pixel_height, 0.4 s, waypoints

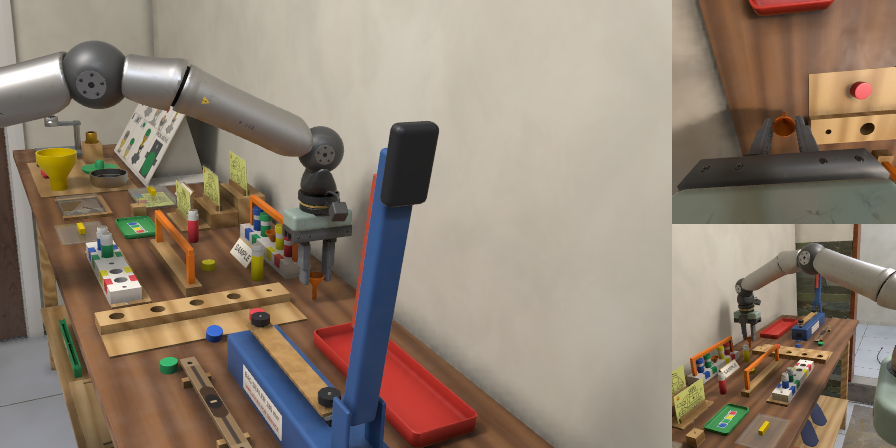R -13 486 1124, 0 100 0, -88 0 -47, 31. Base. Camera 537, 2 33 94, 100 -5 0

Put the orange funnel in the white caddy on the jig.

R300237116500500500495
